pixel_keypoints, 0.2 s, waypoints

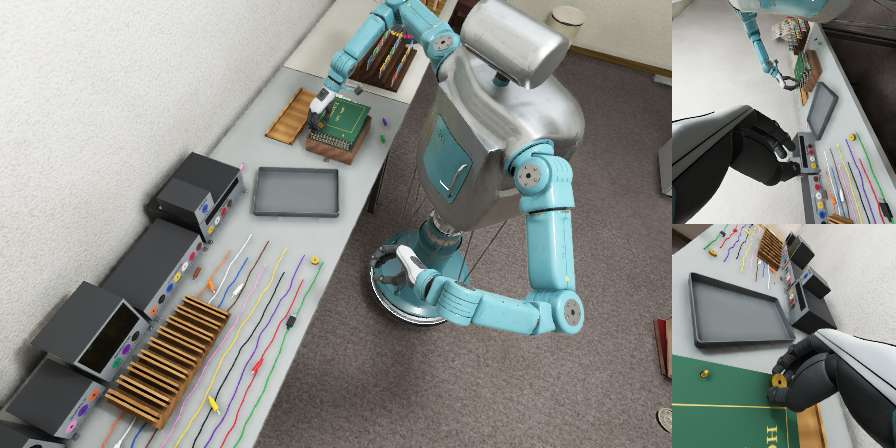R -56 -356 1413, -5 55 83, -78 50 -38, 17, tips 15 30 124, 24 61 125, 6 62 125. L 96 107 909, -71 28 64, 4 93 -36, 15, tips 15 -32 125, 24 -62 125, 6 -62 126. Base. Camera 1110, 5 -55 -83

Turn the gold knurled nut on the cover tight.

R484310500486350497480352503t502514496i499492497m500493497 L584550500t500500501i500500500m500500500 B500500500
